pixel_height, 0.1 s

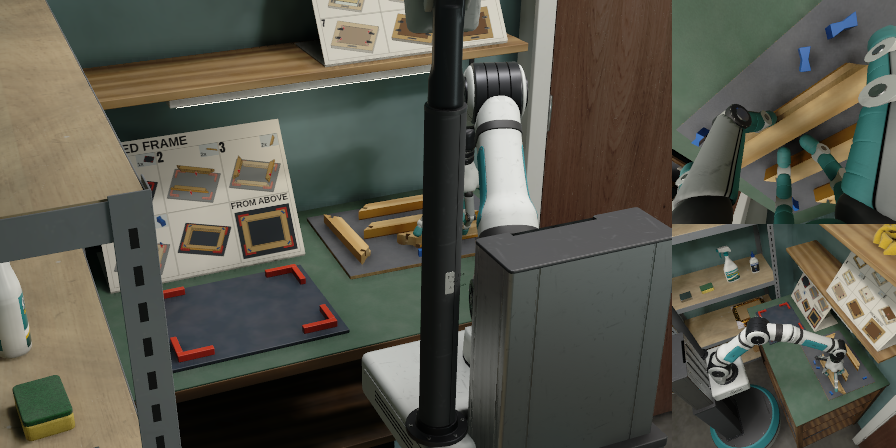R 249 936 1905, 0 100 -1, -32 1 95, 41, tips 0 -28 147, 113 -36 129, 17 23 147, -17 23 147, -113 -36 129. Base. Camera 976, -1 44 90, 100 2 0

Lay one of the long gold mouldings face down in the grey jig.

R457225032500500500487t500504499i500500500m496495499r504495499l500500500 B500500500
